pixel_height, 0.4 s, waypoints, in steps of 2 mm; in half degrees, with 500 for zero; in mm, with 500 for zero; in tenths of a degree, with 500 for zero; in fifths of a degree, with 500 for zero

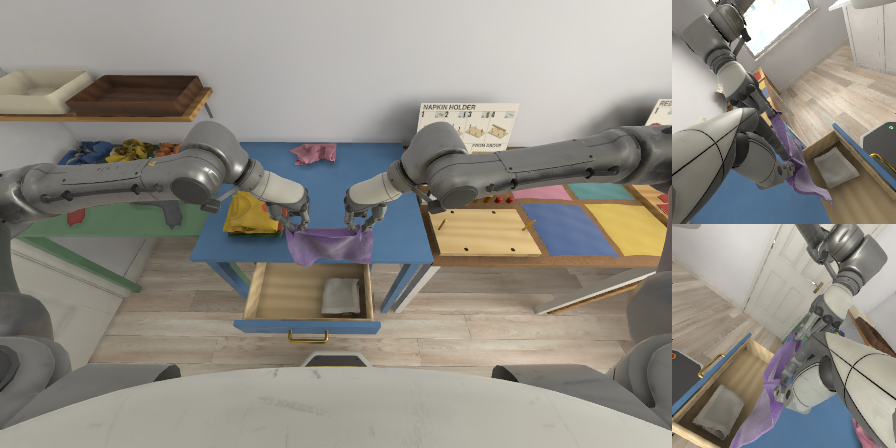R 57 438 305, -3 100 -1, -100 -3 1, 0, tips 17 42 133, 18 62 134, 7 48 68, -11 47 60. L -96 436 307, 3 100 0, -100 3 0, 0, tips 17 -43 133, 17 -63 135, 7 -48 68, -11 -47 60. Base. Head 0 54. Camera 1500, 0 81 58, 100 0 0

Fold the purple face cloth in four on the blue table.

R358235519500500500500t501512495i502486495m500500500r500500500 L295234520500500500500t501488495i503516494m500500500r500500500 B500500500
